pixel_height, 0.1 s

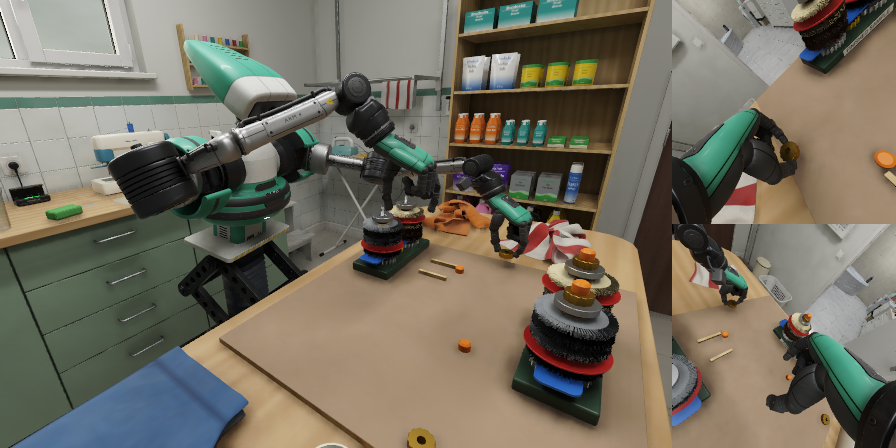R 132 184 585, 2 100 8, 97 0 -24, 41, tips 15 8 125, 15 85 126, 7 43 74, -10 41 66, -21 39 60. L 411 357 737, 1 100 -1, -66 1 75, 16, tips 15 -25 124, 16 -68 125, 7 -43 67, -10 -40 59, -21 -39 54. Base. Camera 413, -1 35 94, 100 3 0

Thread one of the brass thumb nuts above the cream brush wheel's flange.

R409203229500500500499t500500500i500500500m500500500r500500500l500500500 L499238082500490500485t501486497i502513496m500500497r500499498l500499498 B500500500
